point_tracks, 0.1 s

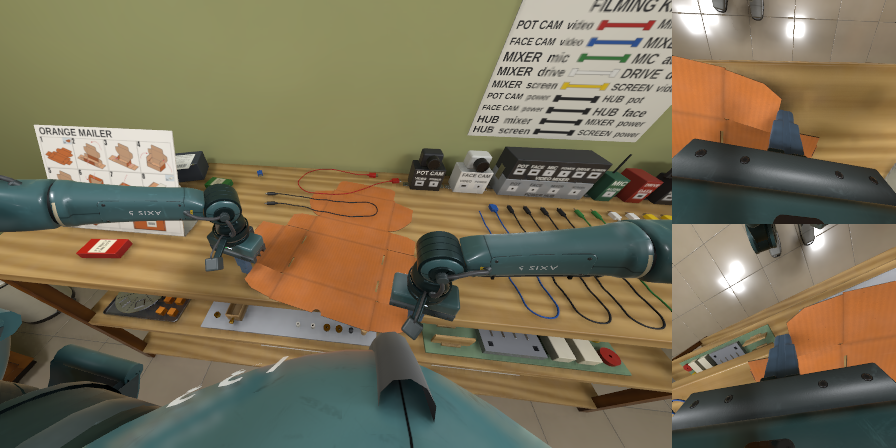R 163 202 476, 5 73 68, -95 -18 26, 0. L -227 111 568, -6 71 70, -95 -26 18, 0. Base. Head 12 44. Camera 507, 0 -72 -70
0: (424.7, 287.7, 0.394)
1: (416.9, 319.4, 0.473)
2: (407.1, 316.7, 0.478)
10: (233.3, 234.8, 0.484)
11: (242.0, 265.5, 0.570)
12: (248.9, 267.9, 0.567)
base: (0.000, 0.000, 0.000)
head: (0.214, 0.770)

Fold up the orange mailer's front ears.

0: (423.1, 280.1, 0.381)
1: (414.2, 313.6, 0.461)
2: (404.2, 310.8, 0.466)
10: (233.3, 229.2, 0.468)
11: (242.9, 261.7, 0.554)
12: (250.1, 264.0, 0.550)
